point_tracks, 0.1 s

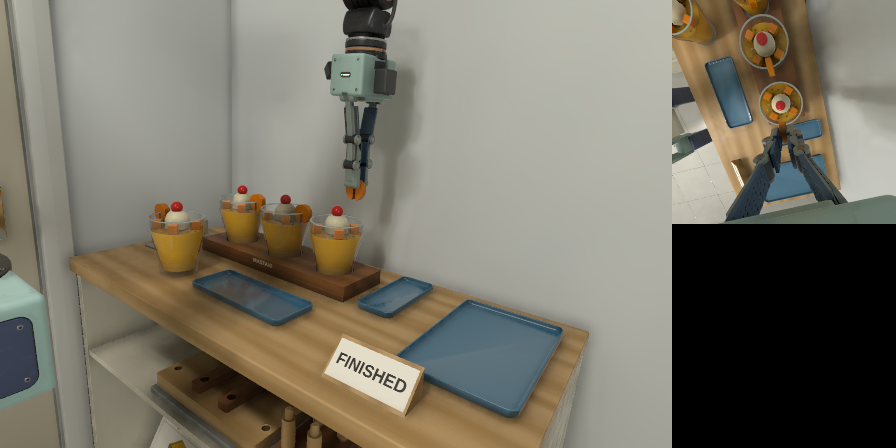R 34 -81 707, -6 97 25, 61 -17 77, 11. Base. Camera 298, 6 -97 -25
0: (361.1, 98.2, 0.677)
1: (350.3, 174.5, 0.695)
2: (361.0, 173.1, 0.719)
base: (0.000, 0.000, 0.000)

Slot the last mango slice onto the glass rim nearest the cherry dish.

0: (365.8, 98.4, 0.673)
1: (355.3, 175.1, 0.692)
2: (365.6, 173.6, 0.715)
